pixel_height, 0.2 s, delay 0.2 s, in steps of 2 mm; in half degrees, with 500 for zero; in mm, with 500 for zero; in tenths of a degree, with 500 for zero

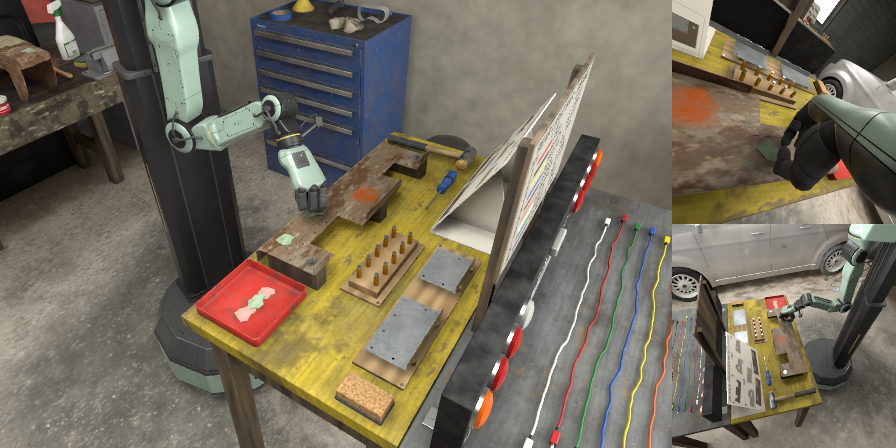R -69 746 985, 0 100 0, 45 0 -89, 0, tips 22 44 129, 25 66 131, 8 53 90, -13 48 79. Base. Camera 1628, -1 63 78, 100 1 0

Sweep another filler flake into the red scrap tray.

R310207446500482500500t500498500i499504500m500500500r500500500 B500500500
